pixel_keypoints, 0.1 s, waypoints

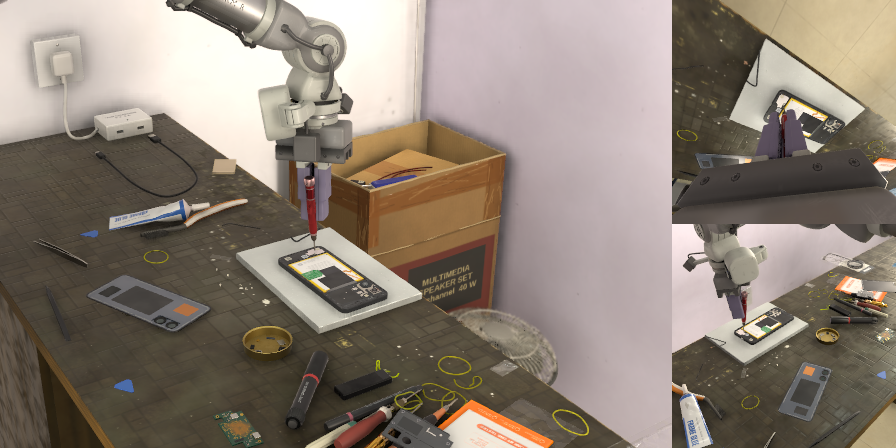R -29 -20 1348, 0 95 31, 97 8 -24, 10. Camera 667, 1 -89 -45

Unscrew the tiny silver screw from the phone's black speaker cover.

R477353501470479500485481502
